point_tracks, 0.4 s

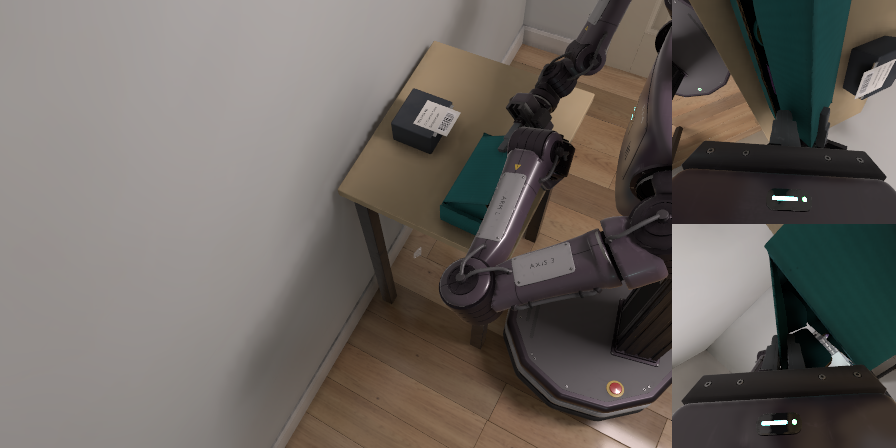R 380 -165 1388, -60 78 -15, 63 58 51, 9. L 415 -127 1365, 6 -2 100, -67 -74 2, 0. Base. Camera 2184, -16 -44 -88
0: (535.2, 108.2, 1.407)
1: (502.2, 144.7, 1.381)
2: (508.6, 153.0, 1.396)
10: (539.1, 161.1, 1.245)
11: (521.3, 161.9, 1.365)
12: (527.5, 168.6, 1.365)
base: (0.000, 0.000, 0.000)

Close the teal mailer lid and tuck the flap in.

0: (539.2, 115.7, 1.421)
1: (507.8, 152.0, 1.393)
2: (510.6, 157.7, 1.406)
10: (539.4, 167.7, 1.266)
11: (521.5, 168.3, 1.386)
12: (527.7, 174.9, 1.386)
